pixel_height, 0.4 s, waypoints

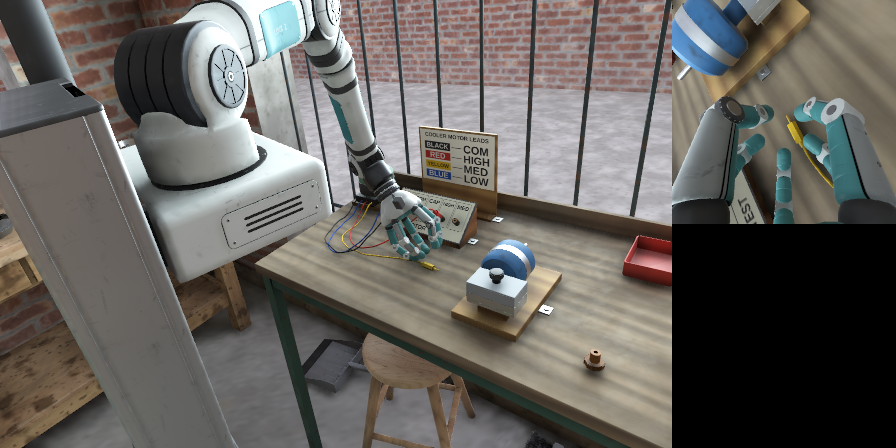R 121 608 940, 44 75 -49, -51 66 56, 47, tips 0 -32 146, 30 -10 147, 19 26 146, -19 26 147, -30 -9 147. Base. Camera 663, -7 48 88, 99 15 0

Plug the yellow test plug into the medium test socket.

R425251046501500500499t500500500i500500500m500500500r501499500l500500500 B500500500
